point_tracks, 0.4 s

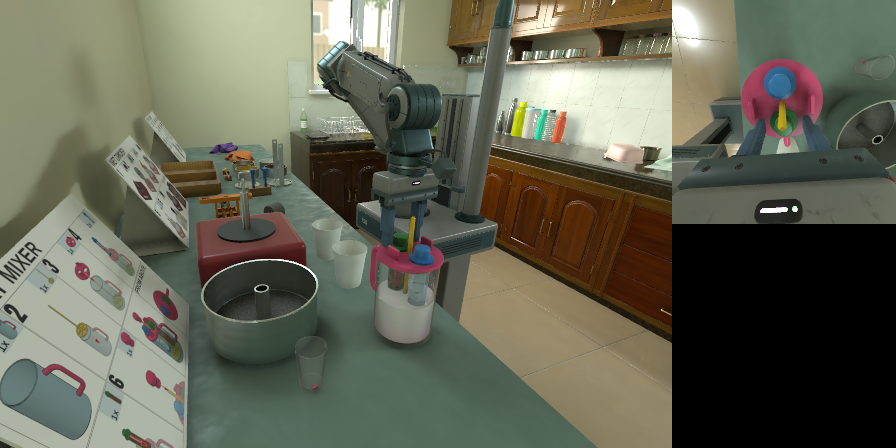R 117 24 634, -2 93 36, -86 17 -48, 52. Base. Camera 447, 1 -93 -38
0: (406.0, 171.0, 0.591)
1: (414.9, 232.7, 0.652)
2: (384.0, 240.3, 0.617)
base: (0.000, 0.000, 0.000)

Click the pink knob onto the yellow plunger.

0: (404.8, 163.4, 0.590)
1: (413.8, 225.9, 0.651)
2: (382.8, 233.1, 0.616)
